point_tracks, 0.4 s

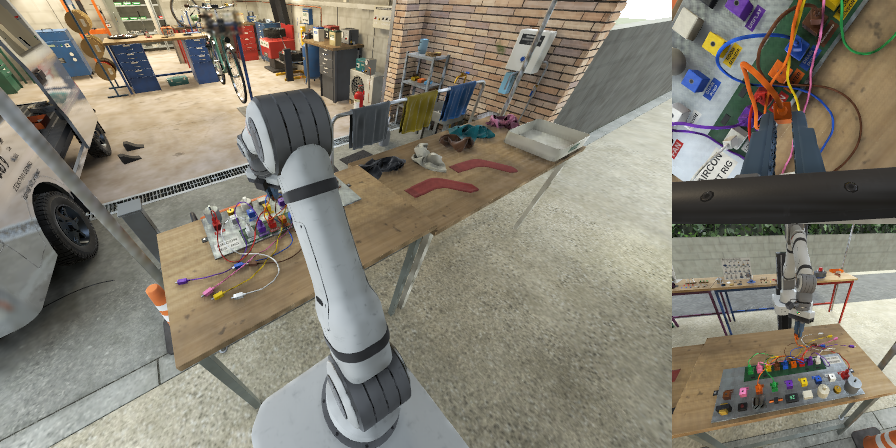R -219 -103 845, 1 50 87, 95 26 -16, 13. Base. Camera 708, 0 -72 -70
0: (263.0, 169.7, 0.741)
1: (267.9, 192.3, 0.848)
2: (276.4, 194.6, 0.843)
base: (0.000, 0.000, 0.000)

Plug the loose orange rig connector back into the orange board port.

0: (266.1, 188.3, 0.810)
1: (275.2, 199.7, 0.927)
2: (280.2, 200.5, 0.925)
